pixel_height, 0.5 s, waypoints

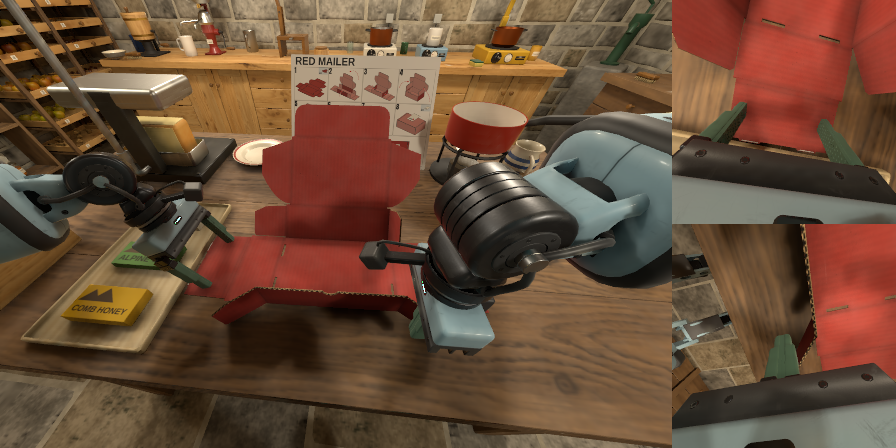R 118 333 114, -3 100 -5, 6 6 100, 0. L -241 372 263, 43 90 -3, -7 0 -100, 99. Base. Head 0 46. Camera 389, 0 72 69, 100 0 0

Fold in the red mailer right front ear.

R428302024523500506500 L218262003499498501501 B500500500 E500501
